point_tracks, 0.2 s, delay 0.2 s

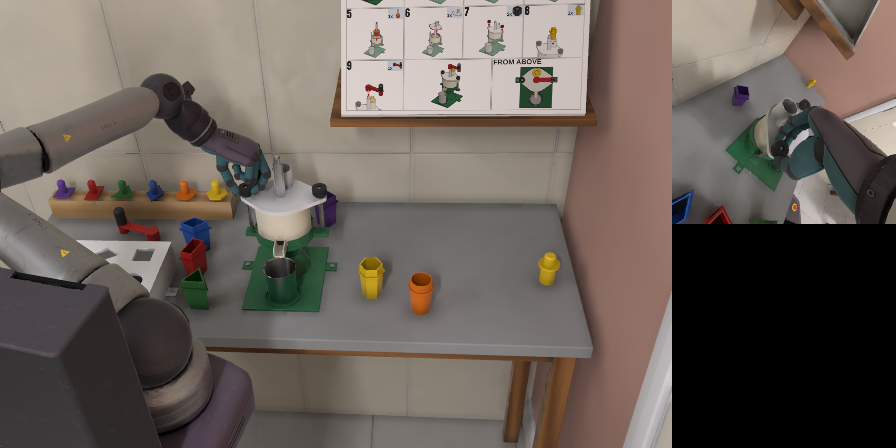R -170 -71 1348, 6 80 59, 99 -11 4, 19, tips 12 29 124, 25 62 125, 7 63 125, -9 40 60, -21 40 54. Base. Camera 952, -5 -79 -61
0: (235.3, 129.3, 1.278)
1: (234.3, 186.5, 1.348)
2: (254.8, 184.3, 1.349)
3: (0.012, 0.029, 0.124)
4: (0.025, 0.062, 0.125)
5: (0.007, 0.063, 0.125)
6: (-0.009, 0.040, 0.060)
7: (-0.021, 0.040, 0.054)
base: (0.000, 0.000, 0.000)

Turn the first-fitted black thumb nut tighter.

0: (235.0, 129.6, 1.276)
1: (238.9, 184.7, 1.351)
2: (250.1, 186.3, 1.344)
3: (0.021, 0.057, 0.113)
4: (0.022, 0.050, 0.121)
5: (0.005, 0.048, 0.118)
6: (-0.010, 0.040, 0.058)
7: (-0.021, 0.041, 0.052)
